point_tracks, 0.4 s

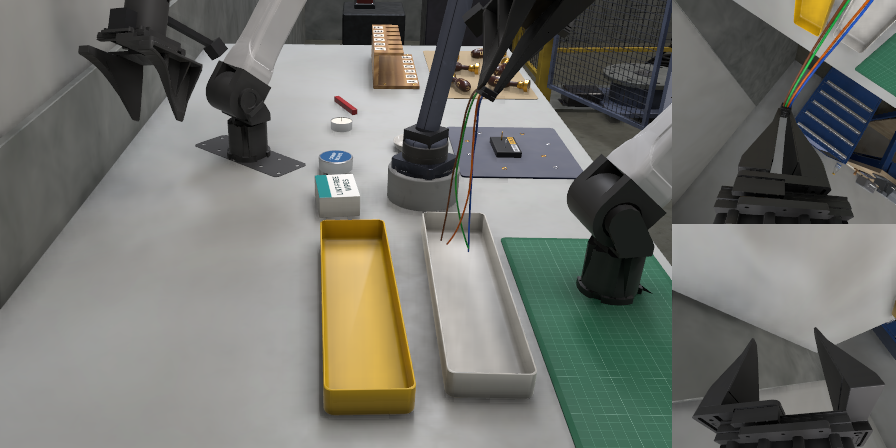R -243 -152 984, -10 99 -4, 88 7 -47, 75. L 131 -120 603, -42 84 -34, 87 47 11, 11. Camera 439, 0 -89 -46
0: (167.1, 25.0, 0.989)
1: (130.8, 111.4, 1.006)
2: (184.3, 111.4, 0.962)
10: (538.0, -25.2, 0.644)
11: (507.6, 88.6, 0.605)
12: (476.3, 70.3, 0.602)

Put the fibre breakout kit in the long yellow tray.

10: (458.6, -39.7, 0.638)
11: (431.5, 73.9, 0.596)
12: (403.3, 60.1, 0.592)
